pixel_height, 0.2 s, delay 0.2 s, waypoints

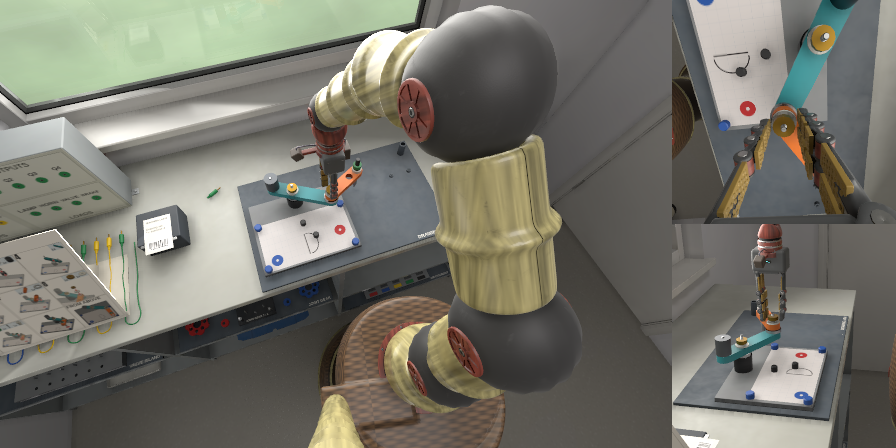R -12 728 473, 0 100 -1, -26 1 96, 36. Camera 875, 0 90 44, 100 0 0

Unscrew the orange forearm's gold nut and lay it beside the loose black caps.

R330186147501606500483
